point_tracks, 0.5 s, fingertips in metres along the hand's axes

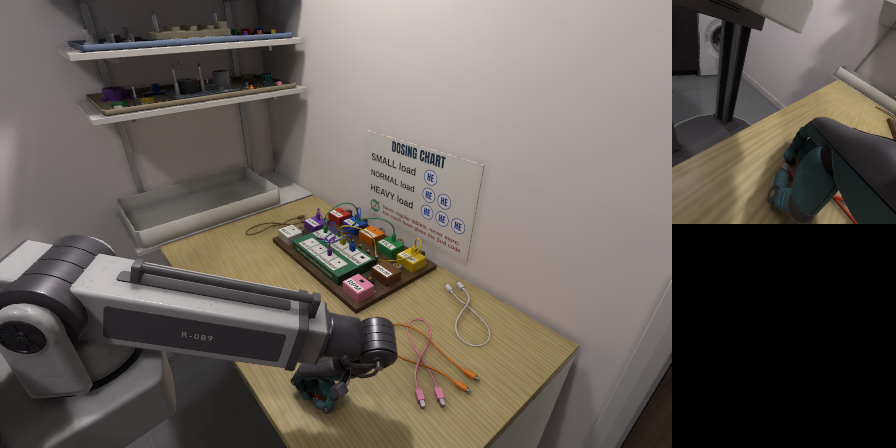R -48 369 763, -10 94 33, -82 -27 51, 3, tips 17 32 104, 18 63 105, 6 37 87, -9 31 79, -18 33 70. Base. Camera 693, -3 -87 -49
0: (316.4, 354.9, 0.723)
1: (316.1, 405.7, 0.758)
2: (307.4, 400.1, 0.769)
3 thumb: (0.017, 0.032, 0.104)
4 index: (0.018, 0.063, 0.105)
5 middle: (0.006, 0.037, 0.087)
6 ring: (-0.009, 0.031, 0.079)
7 little: (-0.018, 0.033, 0.070)
base: (0.000, 0.000, 0.000)

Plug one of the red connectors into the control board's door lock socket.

0: (313.0, 352.7, 0.728)
1: (316.0, 405.3, 0.759)
2: (301.2, 395.5, 0.779)
3 thumb: (0.017, 0.023, 0.104)
4 index: (0.016, 0.077, 0.105)
6 ring: (-0.009, 0.031, 0.077)
7 little: (-0.018, 0.033, 0.071)
